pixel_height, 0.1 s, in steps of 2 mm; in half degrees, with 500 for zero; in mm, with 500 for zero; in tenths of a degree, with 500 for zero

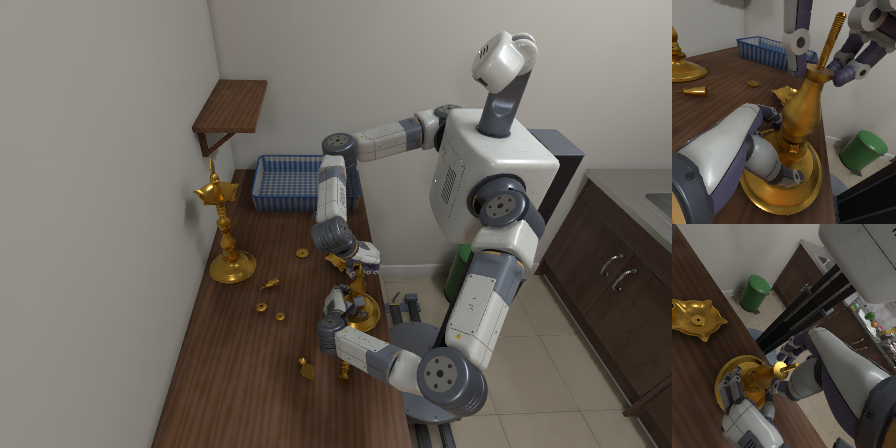R 95 739 673, 0 100 0, 87 0 49, 28, tips 15 25 125, 24 68 125, 6 67 125, -10 41 66, -21 39 60. L 90 871 671, 61 64 47, 55 9 -83, 78, tips 15 0 124, 24 -93 126, 6 -93 126, -10 -40 66, -21 -39 60. Base. Camera 1721, 2 64 76, 100 -4 0

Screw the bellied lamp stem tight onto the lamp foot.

R359271491500524500496t500500499i500495500m500495500r500500500l500500501 L354301425t500501500i500500500m500500500r500500500l500500500 B500500500
